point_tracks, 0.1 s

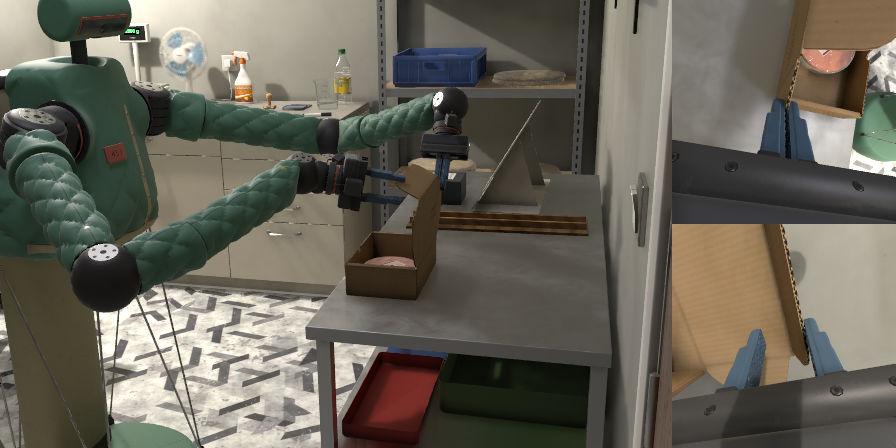R 131 -73 1718, 99 16 3, 16 -92 -35, 40. L 248 -94 1918, -16 95 -28, -96 -8 27, 2. Base. Camera 666, -4 -96 -29
0: (340.9, 179.5, 1.715)
1: (393.8, 201.8, 1.728)
2: (399.1, 175.4, 1.707)
10: (445.3, 137.1, 1.951)
11: (434.6, 183.1, 1.921)
12: (443.7, 183.8, 1.915)
base: (0.000, 0.000, 0.000)

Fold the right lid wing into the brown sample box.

0: (340.4, 164.2, 1.703)
1: (388.7, 195.0, 1.724)
2: (398.7, 169.9, 1.702)
10: (445.4, 137.1, 1.952)
11: (434.8, 183.0, 1.921)
12: (443.1, 183.6, 1.916)
